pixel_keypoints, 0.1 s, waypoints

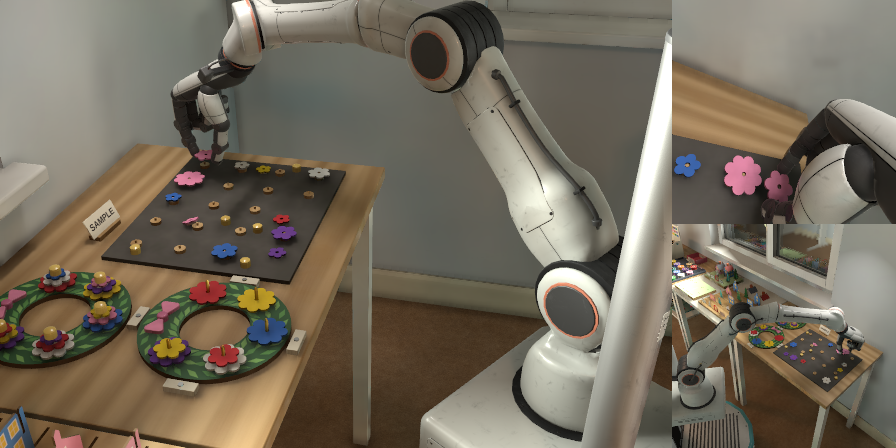R -249 -140 1442, 1 86 52, -81 -30 51, 21, tips 22 37 177, 22 95 178, 9 62 99, -14 58 88, -30 56 80. Base. Camera 683, -2 -86 -52

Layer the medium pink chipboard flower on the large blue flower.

R364304480376397484366392479t500504500i500497499m500500500r500500500l501500500 B500500500
